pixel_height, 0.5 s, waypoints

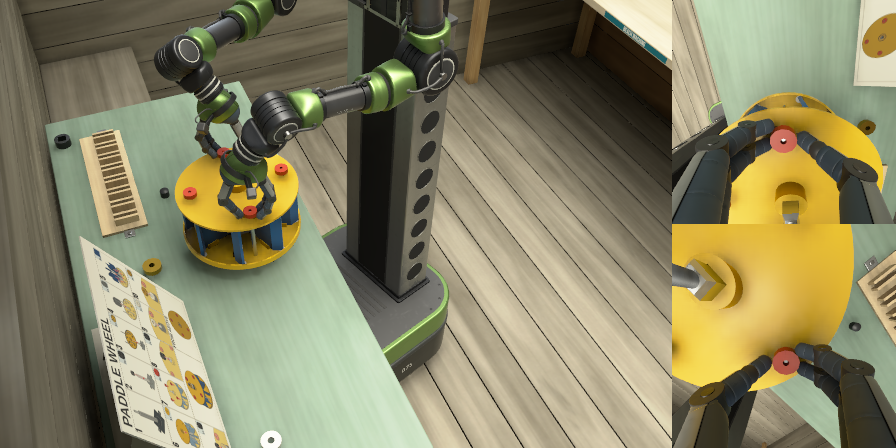R -251 1039 1251, 0 100 -1, -97 0 24, 26, tips 0 -22 146, 12 21 147, -12 21 147. L -180 1040 1063, 1 100 1, -98 1 -19, 24, tips 0 22 146, 12 -19 147, -12 -20 147. Base. Camera 1230, 0 71 70, 100 1 0

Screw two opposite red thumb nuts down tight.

R224150189501562499479t500517494i500487496m500487496 L249210189499563501480t500488495i500509497m500510497 B500500500
